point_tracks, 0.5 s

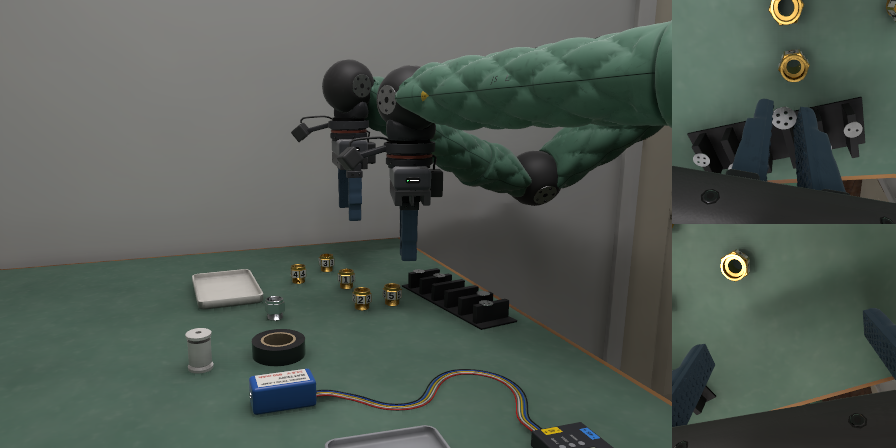R 24 -30 1020, 1 98 21, -13 -21 97, 110. L 102 36 814, 2 98 21, 3 -21 98, 17. Camera 1113, -1 -98 -21
0: (347.8, 137.8, 0.994)
1: (354.4, 213.2, 0.957)
2: (343.2, 199.8, 1.083)
10: (408.1, 164.0, 0.789)
11: (406.0, 245.4, 0.832)
12: (408.4, 252.1, 0.796)

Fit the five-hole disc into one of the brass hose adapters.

0: (347.9, 137.9, 0.994)
1: (354.5, 213.2, 0.957)
2: (343.3, 199.7, 1.083)
10: (393.0, 162.2, 0.793)
11: (393.2, 243.6, 0.835)
12: (391.1, 249.6, 0.802)
